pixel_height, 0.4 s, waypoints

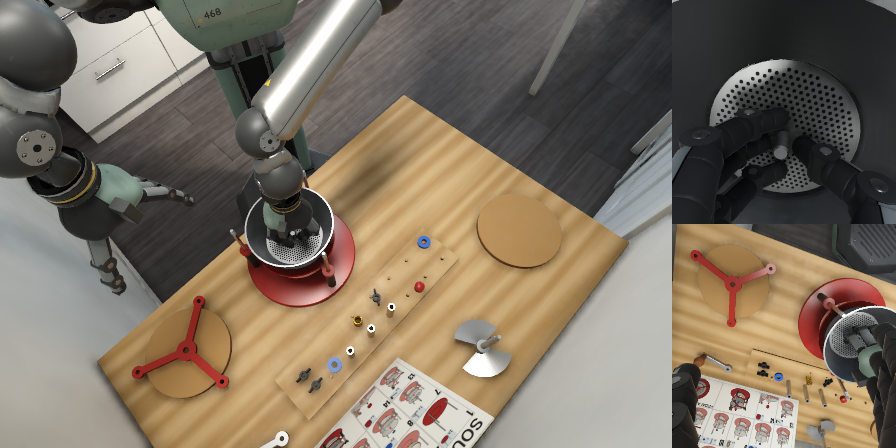R -306 489 221, 1 100 1, 38 -1 93, 126, tips 0 -75 145, 23 74 147, 0 74 147, -23 74 147. L -144 752 338, -7 100 1, 99 7 -14, 15, tips 0 16 144, 23 -6 144, 0 -17 147, -23 -3 144. Base. Camera 873, -6 90 43, 100 7 0

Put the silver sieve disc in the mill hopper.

R146237384500500500500i500500500 L293233121500500500516t500512501i500485503m500497500r500483502 B500500500
